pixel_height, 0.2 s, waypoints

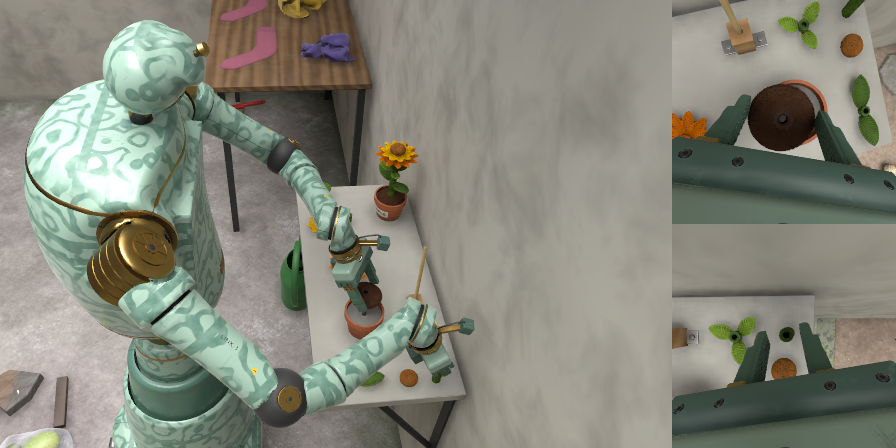R 273 1053 636, 41 90 15, 32 1 -95, 36. L 119 1020 791, 41 90 -16, -36 0 -93, 74. Base. Camera 1131, 3 71 70, 100 -5 0

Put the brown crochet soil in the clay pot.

R440361078 L361300099500500500494 B500500500
